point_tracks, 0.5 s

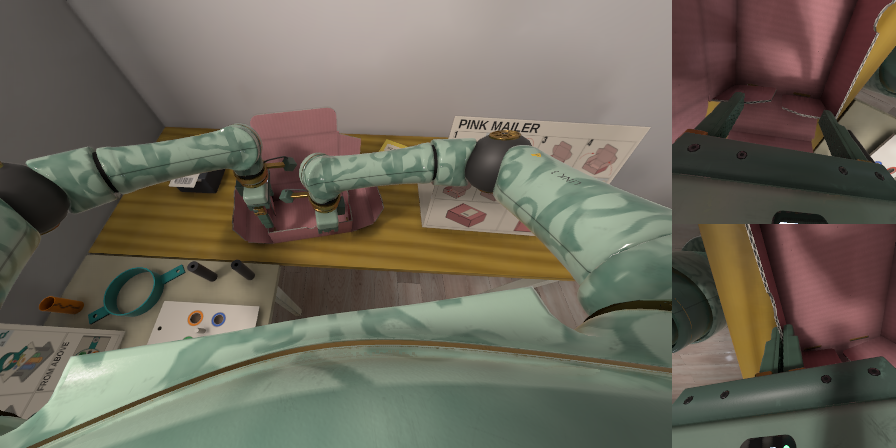R -25 6 609, 0 47 88, -14 -87 46, 2. L -182 -45 609, 1 49 87, 14 86 -49, 95. Base. Head -8 62. Camera 1378, 0 -47 -88
0: (323.8, 200.7, 0.503)
1: (326.4, 228.9, 0.604)
2: (325.4, 221.7, 0.614)
10: (253.5, 176.9, 0.505)
11: (267.7, 224.8, 0.581)
12: (268.1, 189.9, 0.637)
base: (0.000, 0.000, 0.000)
head: (-0.141, 1.081)

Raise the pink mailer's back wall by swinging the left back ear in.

0: (324.0, 200.1, 0.507)
1: (326.3, 228.0, 0.608)
2: (325.6, 221.5, 0.618)
10: (253.9, 180.4, 0.515)
11: (268.0, 225.9, 0.592)
12: (267.6, 194.7, 0.645)
